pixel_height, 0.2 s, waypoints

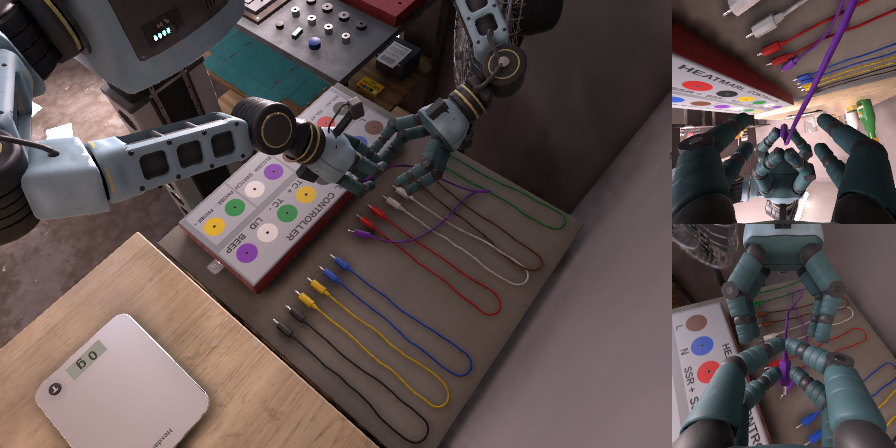R 34 605 437, 66 73 18, 42 -15 -90, 0, tips 19 -5 131, 19 8 130, -19 14 131, -19 -11 131. L 75 617 454, -75 50 -44, 42 -15 -89, 69, tips 19 42 132, 19 -43 132, -19 -43 132, -19 43 132. Base. Camera 751, -3 87 49, 100 4 0

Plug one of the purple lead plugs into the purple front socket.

R370170147500500500501t500502499i500497498m500494498r500506497 L383176122500500500497t500497499i500503499m500503499r500496499 B500500500
